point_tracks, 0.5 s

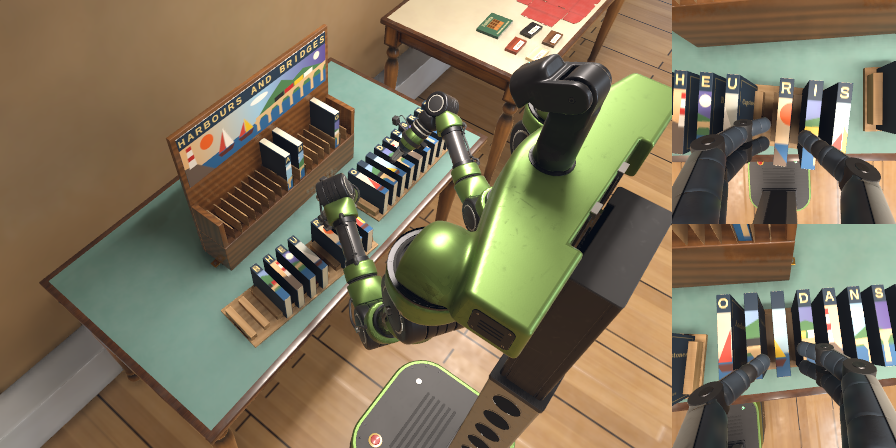R 195 -218 1773, -26 30 92, 63 -66 40, 30, tips 0 -24 146, 12 23 147, -12 23 147. L -8 -13 1621, -24 46 85, 72 -51 48, 30, tips 0 24 145, 12 -23 147, -12 -23 147. Base. Camera 1480, 0 -60 -80
0: (412.3, 136.6, 1.663)
1: (392.7, 158.3, 1.763)
2: (402.1, 148.5, 1.783)
3: (0.000, -0.024, 0.146)
4: (0.012, 0.023, 0.147)
5: (-0.012, 0.023, 0.147)
10: (343.1, 197.4, 1.518)
11: (338.5, 214.0, 1.633)
12: (326.0, 222.7, 1.609)
13: (0.000, 0.024, 0.145)
14: (0.012, -0.023, 0.147)
15: (-0.012, -0.023, 0.147)
base: (0.000, 0.000, 0.000)

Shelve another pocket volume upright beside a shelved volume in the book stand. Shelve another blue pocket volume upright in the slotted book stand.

0: (408.5, 135.8, 1.674)
1: (389.6, 157.8, 1.774)
2: (398.9, 148.1, 1.794)
10: (339.3, 195.8, 1.530)
11: (335.5, 212.9, 1.643)
12: (323.0, 221.5, 1.620)
13: (0.000, 0.024, 0.146)
base: (0.002, 0.000, -0.001)
